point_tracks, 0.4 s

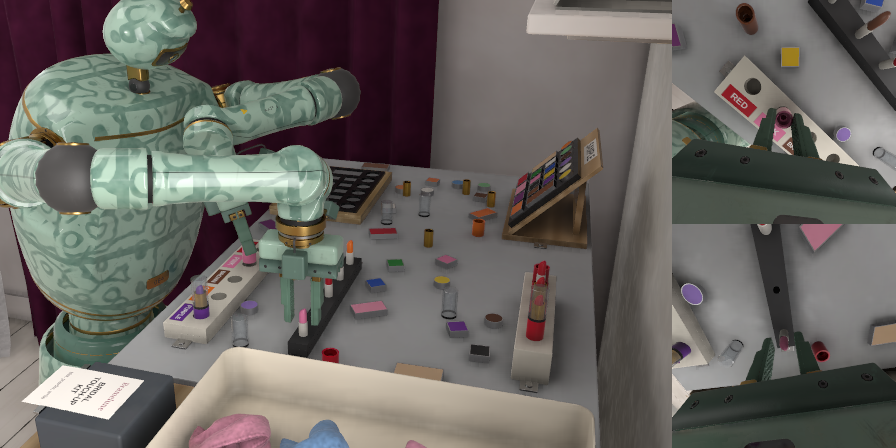R -48 130 1060, 0 92 39, 98 9 -20, 29. L -153 34 1267, 26 86 43, 24 38 -89, 23. Base. Camera 590, 0 -92 -39
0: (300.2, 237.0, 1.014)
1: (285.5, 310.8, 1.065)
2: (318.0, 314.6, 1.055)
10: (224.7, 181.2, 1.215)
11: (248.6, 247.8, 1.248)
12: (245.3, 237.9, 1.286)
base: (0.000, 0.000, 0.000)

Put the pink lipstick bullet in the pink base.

0: (299.9, 245.0, 1.019)
1: (291.6, 318.8, 1.068)
2: (311.4, 321.1, 1.062)
10: (225.1, 185.1, 1.218)
11: (248.7, 250.9, 1.253)
12: (245.8, 242.1, 1.287)
